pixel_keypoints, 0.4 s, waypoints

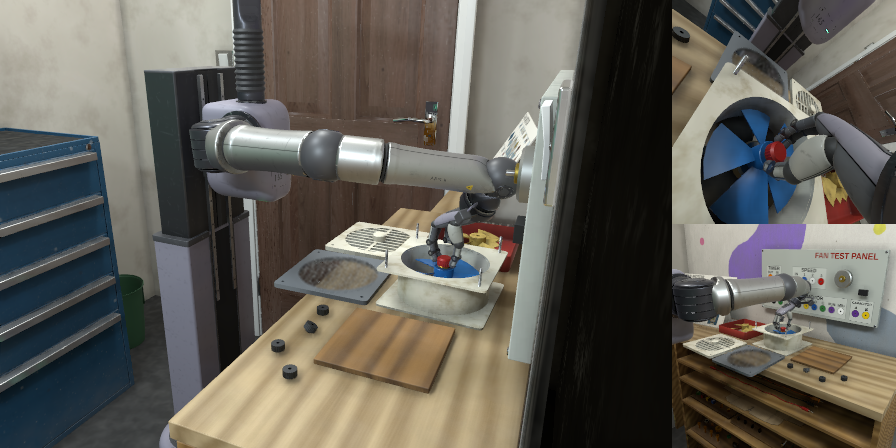R 207 66 989, -1 95 33, -57 -27 78, 26, tips 12 20 105, 20 58 105, 6 59 105, -9 34 55. Base. Camera 463, 0 -94 -33

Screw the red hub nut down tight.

R611460501609555506605547496t500508498i500496499m500496499r500500499
